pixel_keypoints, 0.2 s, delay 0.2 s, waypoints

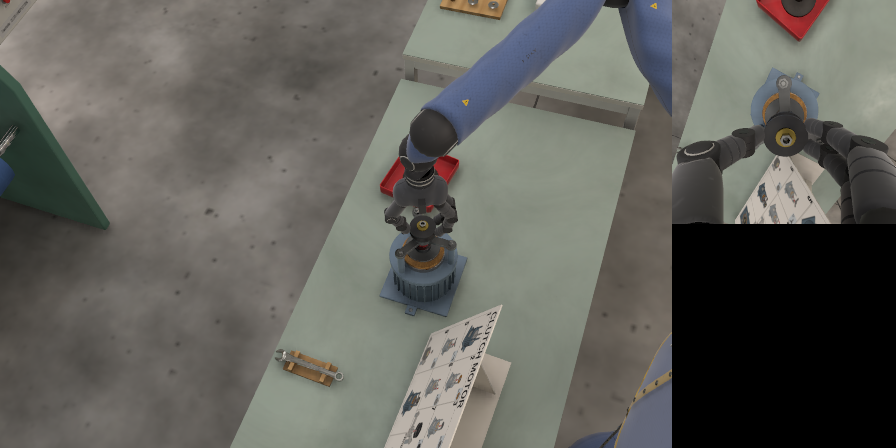R 187 3 1715, 11 54 84, 99 -9 -7, 48, tips 0 -35 176, 15 35 178, -15 36 178. Base. Camera 1700, -11 -54 -84

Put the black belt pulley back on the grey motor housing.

R583458505571507505597503505t500507499i500494499m500494499 B500500500
